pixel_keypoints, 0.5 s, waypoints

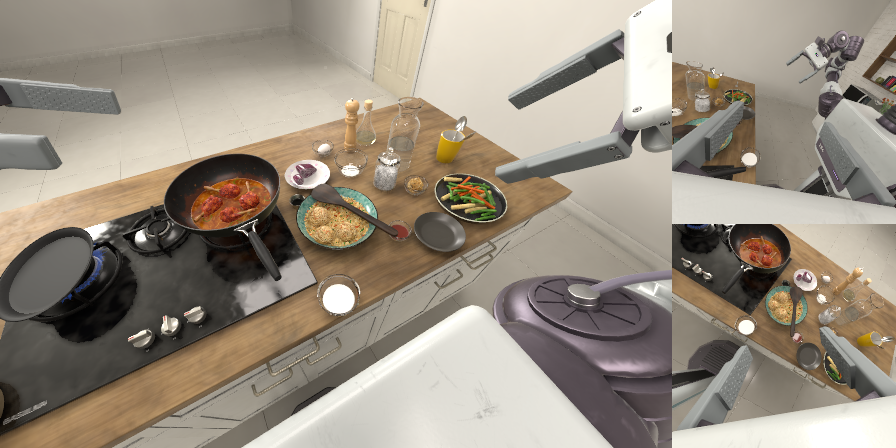R 200 -100 279, -42 12 90, 32 -91 27, 91. L -226 -87 217, 96 -3 27, 22 66 -72, 104. Camera 1494, 0 -63 -77

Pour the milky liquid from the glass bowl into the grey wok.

R702294947605409781606361752 L094330507191398508269315505
